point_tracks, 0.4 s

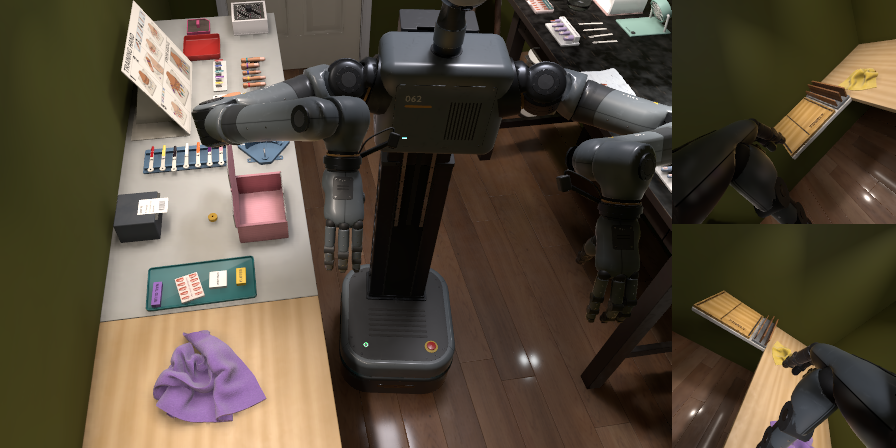R 25 28 1018, -1 65 76, -3 76 -65, 96, tips 17 -13 122, 29 106 123, 6 107 125, -18 107 121. L 444 109 975, -1 65 76, 3 -76 65, 96, tips 17 13 122, 29 -106 123, 6 -107 125, -18 -107 121. Base. Camera 1218, 1 -65 -76
0: (350.7, 193.0, 0.927)
1: (349.2, 214.4, 1.056)
2: (348.3, 264.0, 0.981)
3: (0.017, -0.013, 0.122)
4: (0.029, 0.106, 0.123)
5: (0.006, 0.107, 0.125)
6: (-0.018, 0.107, 0.121)
10: (615.9, 242.7, 0.883)
11: (580.5, 258.6, 1.012)
12: (598.1, 314.1, 0.937)
13: (0.017, 0.013, 0.122)
14: (0.029, -0.106, 0.123)
15: (0.006, -0.107, 0.125)
16: (-0.018, -0.107, 0.121)
base: (0.000, 0.000, 0.000)

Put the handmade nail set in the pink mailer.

0: (350.7, 189.0, 0.929)
1: (349.2, 211.3, 1.058)
2: (348.3, 260.3, 0.982)
10: (615.3, 238.2, 0.885)
11: (580.1, 255.2, 1.014)
12: (597.8, 310.0, 0.938)
base: (-0.001, 0.000, -0.035)
